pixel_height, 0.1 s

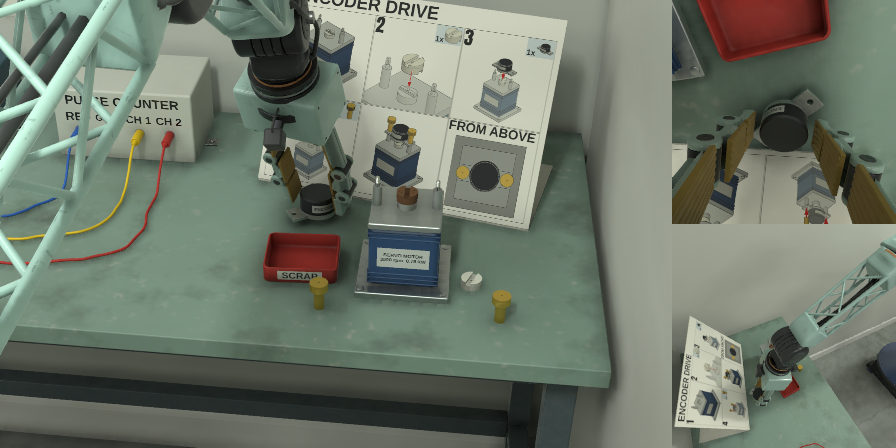R -28 863 1367, 15 93 34, -91 0 42, 67. Base. Camera 909, 0 56 83, 100 0 0

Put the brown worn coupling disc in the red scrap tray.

R315188049 B500500500
